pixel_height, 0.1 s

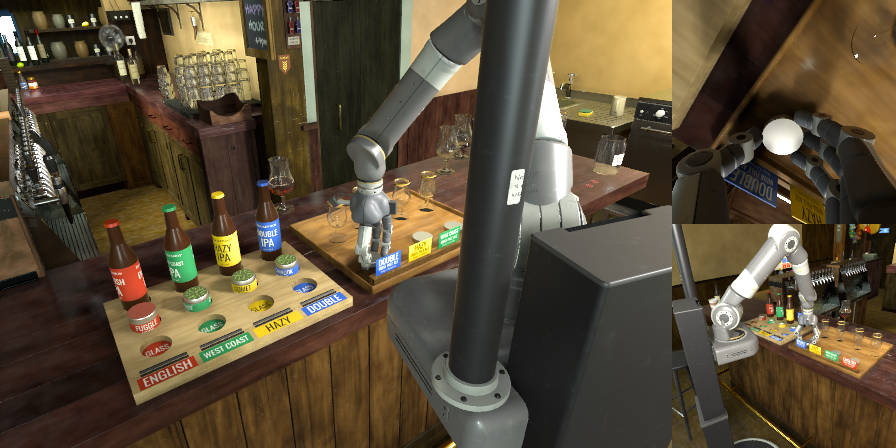R 65 582 961, 0 100 0, 34 0 94, 53, tips 0 -41 176, 30 21 178, 0 36 178, -30 21 178. Base. Camera 622, -2 46 89, 100 4 0

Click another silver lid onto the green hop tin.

R365249055500491500485t500504500i500499500m500499499r500499500 B500500500
